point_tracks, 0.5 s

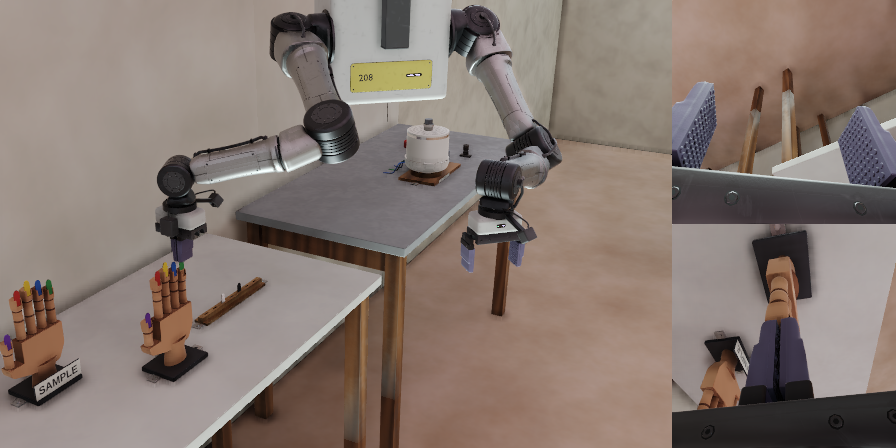R -325 63 1659, -1 93 37, 88 19 -43, 1. L 315 74 1583, 0 93 38, -96 10 -25, 94. Camera 1719, 0 -93 -38
0: (178.3, 199.5, 1.614)
1: (177.9, 251.7, 1.664)
2: (185.9, 253.7, 1.654)
10: (495.3, 204.1, 1.537)
11: (464.5, 262.6, 1.569)
12: (516.0, 256.4, 1.597)

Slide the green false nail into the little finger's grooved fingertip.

0: (178.5, 206.6, 1.620)
1: (178.4, 258.4, 1.670)
2: (186.0, 260.3, 1.661)
10: (495.4, 204.1, 1.537)
11: (464.6, 262.6, 1.568)
12: (516.0, 256.4, 1.597)
